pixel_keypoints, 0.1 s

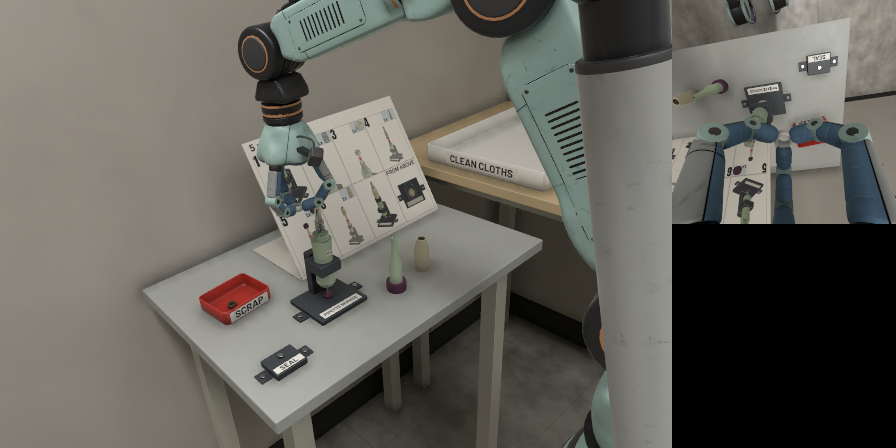R -63 -21 854, 10 89 45, -99 10 2, 15, tips 0 -16 132, 13 8 132, -13 7 132. Base. Camera 1351, -10 -88 -46

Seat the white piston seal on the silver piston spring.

R465360545480461545468463541t500503499i497498498m505498498 B500500500
